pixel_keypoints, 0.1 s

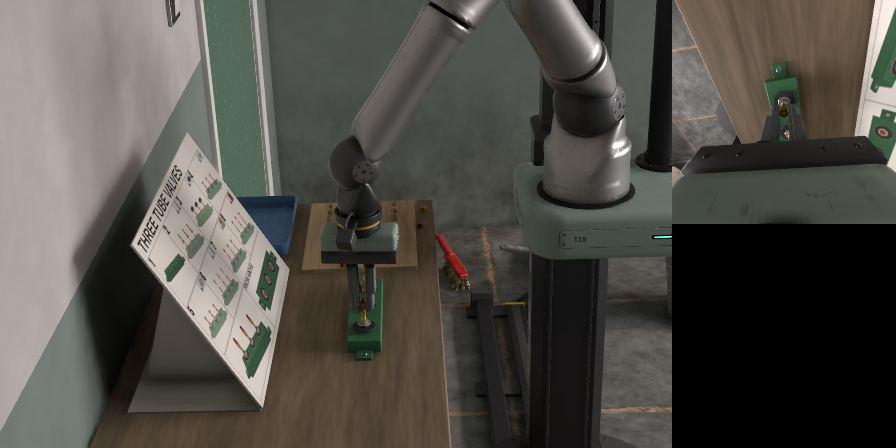R 41 116 1693, 6 91 42, -99 0 14, 11. Base. Camera 893, -6 -90 -42

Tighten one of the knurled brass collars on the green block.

R522506500531615498521610502 B500500500
